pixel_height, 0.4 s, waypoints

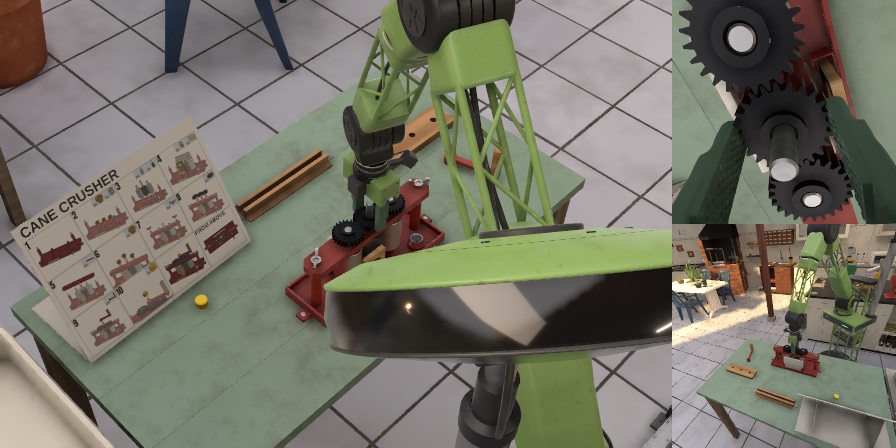R 73 1346 1230, 0 100 0, 63 0 -78, 56. Base. Camera 1499, 0 74 67, 100 -1 0

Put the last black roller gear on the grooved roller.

R368217152500500500511 B500500500
